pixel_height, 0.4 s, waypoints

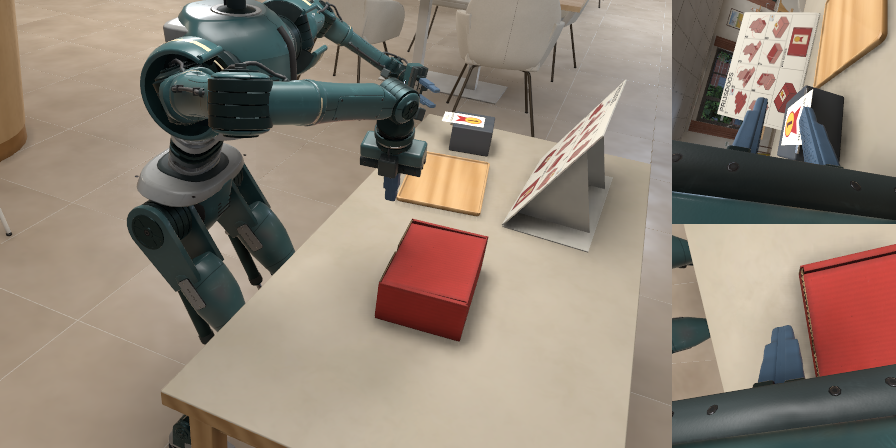R 143 576 1063, 9 96 25, 95 0 -32, 0. L 317 628 1740, 50 7 -87, -12 99 1, 35. Base. Camera 746, 4 52 85, 100 -7 0

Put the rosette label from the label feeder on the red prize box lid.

R390192169500501501500 L434101097500499494495 B500500500
